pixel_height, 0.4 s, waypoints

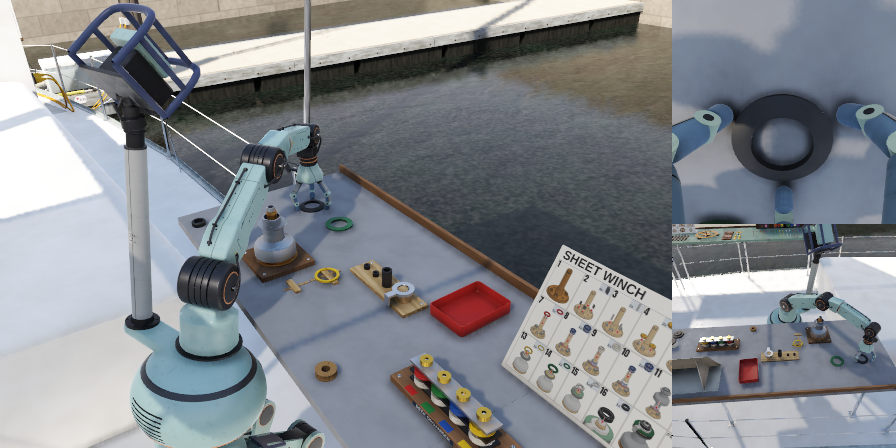R -131 927 1827, 0 100 1, 87 0 50, 98, tips 0 -56 147, 50 28 146, -51 29 146. Base. Camera 941, -2 49 87, 100 5 0

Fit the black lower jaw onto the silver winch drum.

R311203009500500501496t500497500i493496501m501499500 B500500500
